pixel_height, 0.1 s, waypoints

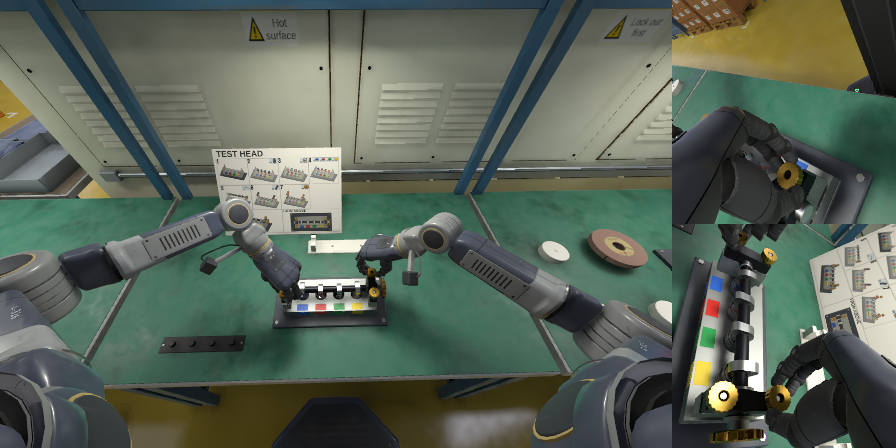R 98 588 341, 1 100 0, -91 1 41, 18, tips 15 30 124, 24 64 125, 6 63 125, -10 41 57, -22 41 52. L -131 588 280, 0 100 0, -83 0 56, 19, tips 16 -29 124, 24 -63 126, 7 -63 125, -10 -43 56, -22 -42 51. Base. Camera 711, 0 75 66, 100 0 0

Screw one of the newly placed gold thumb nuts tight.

R371271122500569500486t503513497i499494498m500496499r499501499l500500499 L283292124500551501486t498491498i499506498m500502499r500500500l501501501 B500500500
